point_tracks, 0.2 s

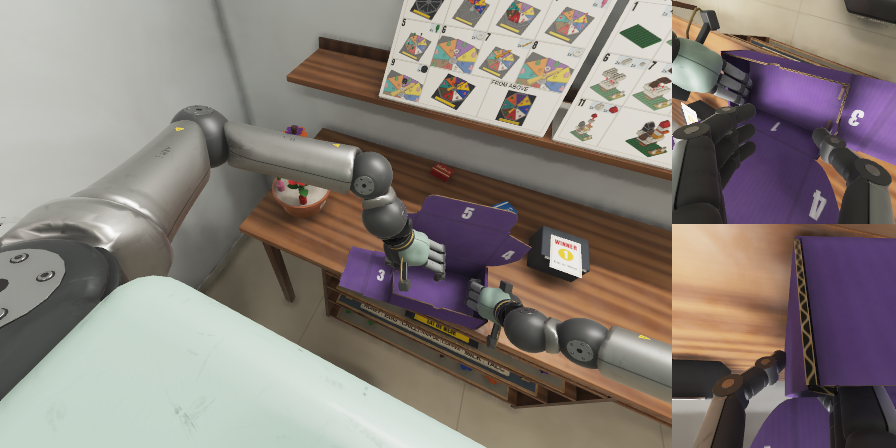R 392 181 731, 18 -5 98, -97 -15 17, 4, tips 0 -4 143, 23 19 147, 0 17 147, -23 15 146. L 196 101 647, 48 49 72, -86 8 51, 61, tips 0 40 145, 23 -38 147, 0 -38 147, -23 -38 147. Base. Camera 1501, 0 -58 -81
0: (501.7, 307.1, 0.613)
1: (487.9, 292.3, 0.729)
2: (478.2, 290.5, 0.733)
3: (0.000, -0.004, 0.143)
4: (0.023, 0.019, 0.147)
5: (0.000, 0.017, 0.147)
6: (-0.023, 0.015, 0.146)
10: (403.0, 243.6, 0.560)
11: (401.6, 266.2, 0.667)
12: (436.6, 266.1, 0.626)
13: (0.000, 0.040, 0.145)
14: (0.023, -0.038, 0.147)
15: (0.000, -0.038, 0.147)
16: (-0.023, -0.038, 0.147)
base: (0.000, 0.000, 0.000)

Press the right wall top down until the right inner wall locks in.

0: (500.2, 307.5, 0.613)
1: (486.2, 292.7, 0.728)
2: (478.2, 291.1, 0.732)
3: (0.000, 0.012, 0.133)
4: (0.023, 0.010, 0.144)
5: (0.000, 0.007, 0.144)
6: (-0.023, 0.006, 0.142)
10: (391.6, 241.6, 0.571)
11: (393.7, 265.0, 0.676)
12: (426.9, 264.6, 0.634)
14: (0.023, -0.037, 0.147)
15: (0.000, -0.037, 0.147)
